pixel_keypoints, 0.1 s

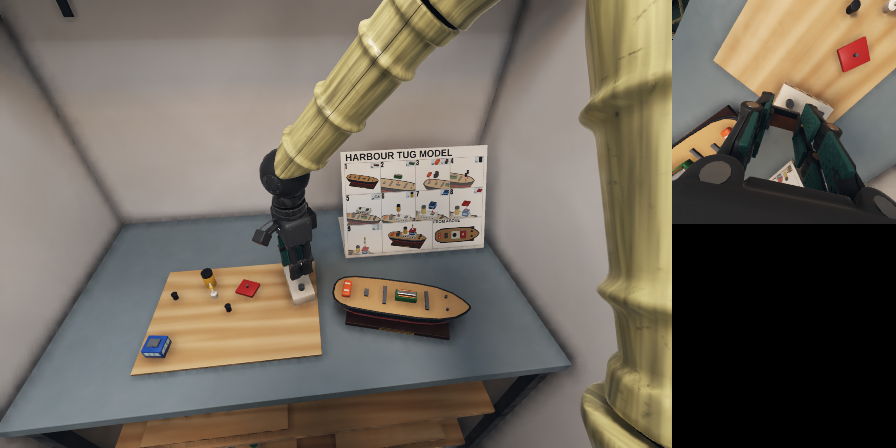R -88 87 686, 0 76 65, -50 -56 66, 35. Camera 661, 0 -76 -65

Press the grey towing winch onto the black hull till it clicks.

R472498494479570498472549492
